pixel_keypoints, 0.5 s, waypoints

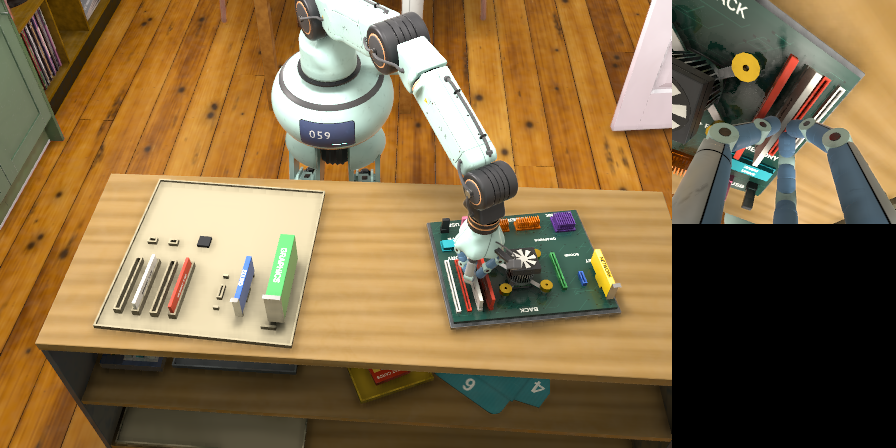R 283 101 1399, 3 68 73, -99 9 -4, 6, tips 0 -13 145, 6 8 146, -7 8 144. Base. Camera 1176, -4 -67 -74

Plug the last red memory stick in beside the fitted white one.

R626490475627550477611552477t500499501i506500500m496499502 B500500500
